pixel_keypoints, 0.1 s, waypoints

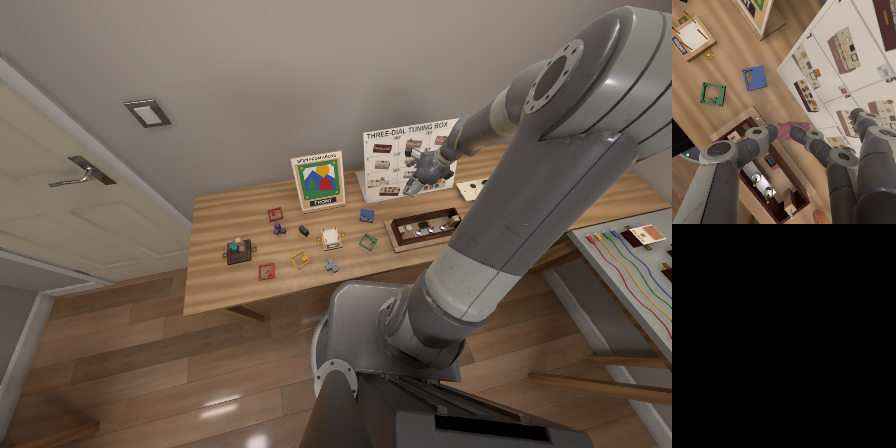R 270 -139 823, -25 30 92, 43 -81 39, 14, tips 0 -20 176, 30 95 176, 0 17 178, -30 95 176. Base. Camera 841, 0 -48 -87

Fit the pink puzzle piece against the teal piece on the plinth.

R563416501546452491545445486t500505498i500501499m500491497r500502499
